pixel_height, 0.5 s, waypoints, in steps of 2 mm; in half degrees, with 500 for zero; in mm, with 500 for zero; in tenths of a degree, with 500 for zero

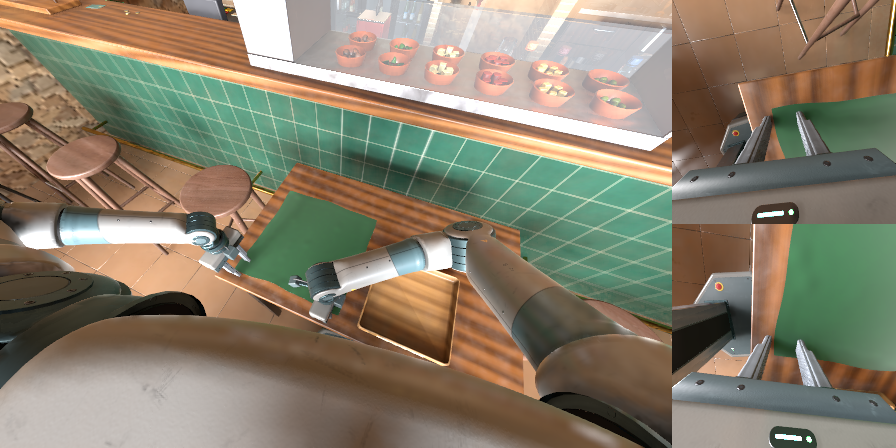R -12 750 160, 6 100 0, 40 -3 91, 47. L -333 751 297, 5 100 0, 40 -3 91, 47. Base. Camera 1544, 0 85 53, 100 0 0

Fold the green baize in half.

R333301395501501500468 L244261395500500500467 B500500500
